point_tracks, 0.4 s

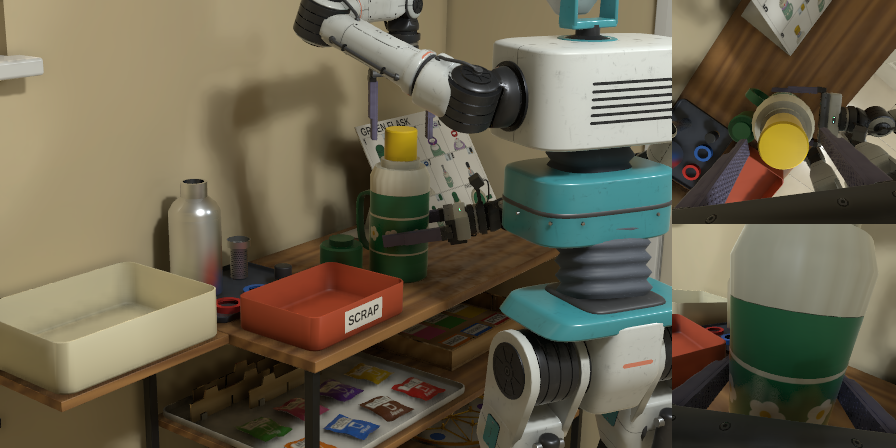R 111 16 2259, -98 15 11, 6 -27 96, 123. L 133 -186 2201, 0 96 27, 99 -3 12, 102. Base. Camera 725, 0 -96 -27
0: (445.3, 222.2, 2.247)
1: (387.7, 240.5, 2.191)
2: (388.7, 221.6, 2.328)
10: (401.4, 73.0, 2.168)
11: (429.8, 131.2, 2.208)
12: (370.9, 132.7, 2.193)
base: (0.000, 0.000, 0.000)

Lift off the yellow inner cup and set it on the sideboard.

0: (445.4, 222.2, 2.247)
1: (387.9, 239.7, 2.196)
2: (388.8, 222.2, 2.323)
10: (401.2, 72.9, 2.168)
11: (420.0, 131.3, 2.206)
12: (380.4, 132.4, 2.196)
